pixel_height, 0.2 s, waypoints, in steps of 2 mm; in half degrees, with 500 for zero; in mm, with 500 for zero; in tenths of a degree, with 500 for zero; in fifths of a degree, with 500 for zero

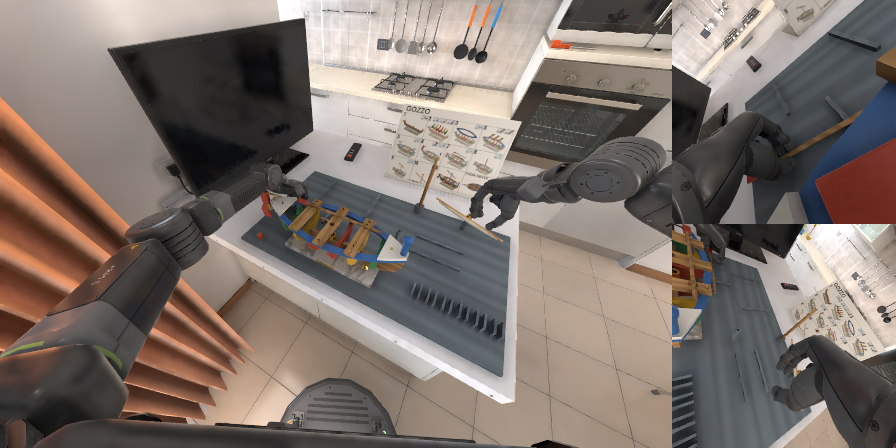R 343 372 363, 0 100 0, -26 0 97, 24, tips 15 28 124, 23 66 125, 7 66 126, -10 40 66, -21 39 59. L -135 566 617, 0 100 0, -49 0 -87, 5, tips 15 -36 125, 24 -55 125, 7 -56 126, -10 -41 62, -21 -40 56. Base. Head 3 47. Camera 1486, 0 73 68, 100 0 0

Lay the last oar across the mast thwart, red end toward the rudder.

R483218557i500500501m500500500r500500500l500500499 L298198476500500500495t500496499i499503499m500502499r500500500l500500500 B500500500 E500500
